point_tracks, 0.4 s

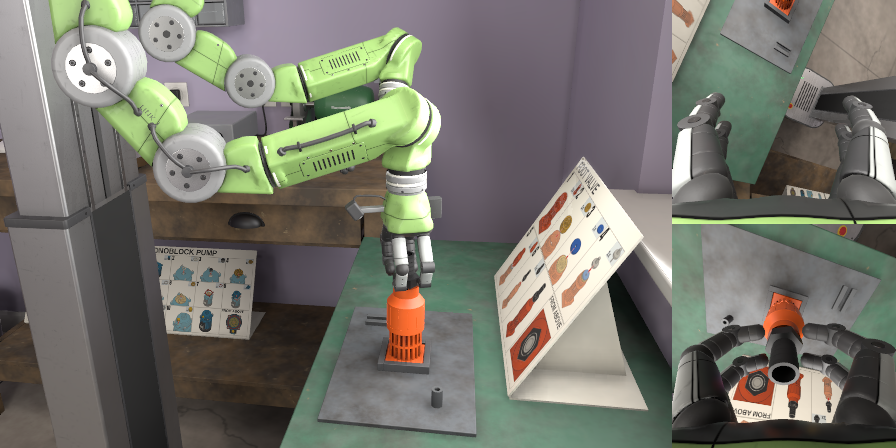R 108 90 961, 3 94 34, -12 -34 93, 36, tips 18 -26 131, 18 26 131, -18 26 130, -18 -26 130. L 93 -100 1221, -14 99 -11, -95 -16 -28, 126, tips 18 74 147, 18 -74 147, -18 -74 147, -18 74 147. Base. Camera 564, -3 -94 -34
0: (405.0, 207.4, 0.920)
1: (408.6, 288.5, 0.934)
2: (400.6, 273.1, 0.987)
3: (0.018, -0.026, 0.131)
4: (0.018, 0.026, 0.131)
5: (-0.018, 0.026, 0.130)
6: (-0.018, -0.026, 0.130)
10: (389.9, 113.6, 1.234)
11: (347.5, 165.4, 1.201)
12: (415.9, 178.9, 1.242)
13: (0.018, 0.074, 0.147)
14: (0.018, -0.074, 0.147)
15: (-0.018, -0.074, 0.147)
16: (-0.018, 0.074, 0.147)
base: (0.000, 0.000, 0.000)

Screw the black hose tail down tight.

0: (404.8, 207.2, 0.920)
1: (421.2, 283.8, 0.948)
2: (387.8, 277.1, 0.974)
4: (0.018, 0.027, 0.131)
5: (-0.018, 0.027, 0.131)
6: (-0.018, -0.026, 0.131)
10: (389.9, 113.6, 1.234)
11: (347.5, 165.3, 1.201)
12: (415.9, 178.9, 1.242)
